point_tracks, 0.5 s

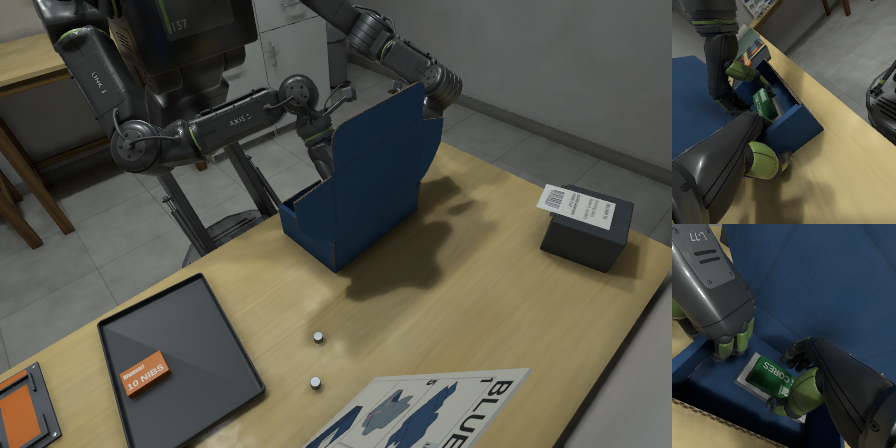R 26 -37 753, 4 72 69, 67 49 -55, 57, tips 15 11 125, 21 82 126, 4 82 125, -13 83 122, -27 85 109. L 116 -81 834, 3 75 66, 77 -44 46, 3, tips 16 -46 121, 21 -64 125, 4 -64 124, -13 -63 121, -27 -63 109. Base. Camera 1327, -5 -72 -70
0: (347.3, 151.8, 0.670)
1: (334.9, 195.1, 0.774)
2: (362.2, 213.5, 0.732)
3: (0.015, 0.011, 0.125)
4: (0.021, 0.082, 0.126)
5: (0.004, 0.082, 0.125)
6: (-0.013, 0.083, 0.122)
7: (-0.027, 0.085, 0.109)
10: (392.6, 135.6, 0.754)
11: (392.7, 183.6, 0.839)
12: (385.1, 187.8, 0.828)
13: (0.016, -0.046, 0.121)
14: (0.021, -0.064, 0.125)
15: (0.004, -0.064, 0.124)
16: (-0.013, -0.063, 0.121)
17: (-0.027, -0.063, 0.109)
base: (0.000, 0.000, 0.000)

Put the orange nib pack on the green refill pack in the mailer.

0: (306.1, 125.3, 0.588)
1: (299.2, 177.0, 0.693)
2: (327.3, 196.8, 0.651)
5: (0.004, 0.083, 0.125)
10: (392.4, 135.5, 0.754)
11: (392.3, 183.7, 0.838)
12: (385.7, 187.4, 0.829)
13: (0.019, -0.074, 0.104)
14: (0.020, -0.043, 0.116)
15: (0.004, -0.055, 0.120)
16: (-0.012, -0.058, 0.119)
17: (-0.027, -0.062, 0.109)
